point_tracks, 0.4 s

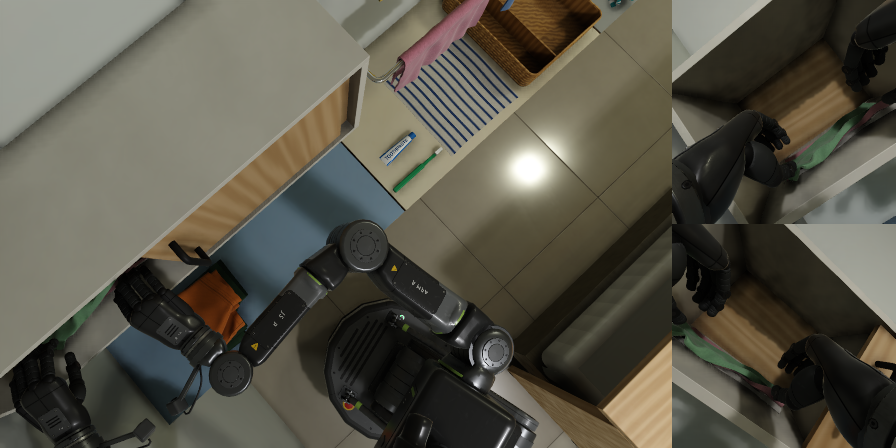R -345 113 760, -60 -50 63, -46 -42 -78, 27, tips 14 26 125, 21 68 125, 4 68 125, -13 68 122, -28 70 110. L -470 221 750, -40 -56 73, 34 64 68, 27, tips 15 -26 124, 21 -68 125, 4 -68 125, -12 -69 121, -28 -70 109. Base. Camera 1179, 0 -12 -99
0: (159.8, 334.1, 0.685)
1: (146.5, 292.6, 0.779)
2: (124.1, 284.2, 0.742)
3: (0.014, 0.026, 0.125)
4: (0.021, 0.068, 0.125)
5: (0.004, 0.068, 0.125)
6: (-0.013, 0.068, 0.122)
7: (-0.028, 0.070, 0.110)
10: (55.0, 413.7, 0.663)
11: (69.8, 358.3, 0.766)
12: (48.3, 346.0, 0.733)
13: (0.015, -0.026, 0.124)
14: (0.021, -0.068, 0.125)
15: (0.004, -0.068, 0.125)
16: (-0.012, -0.069, 0.121)
17: (-0.028, -0.070, 0.109)
base: (0.000, 0.000, 0.000)

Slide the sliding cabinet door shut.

0: (160.4, 334.5, 0.685)
1: (147.6, 293.5, 0.779)
2: (124.6, 284.7, 0.741)
3: (0.015, 0.025, 0.125)
5: (0.004, 0.069, 0.125)
6: (-0.013, 0.069, 0.122)
7: (-0.028, 0.071, 0.110)
10: (54.7, 414.4, 0.661)
11: (70.0, 359.0, 0.765)
12: (47.9, 346.4, 0.732)
15: (0.004, -0.069, 0.125)
16: (-0.012, -0.070, 0.121)
17: (-0.028, -0.071, 0.109)
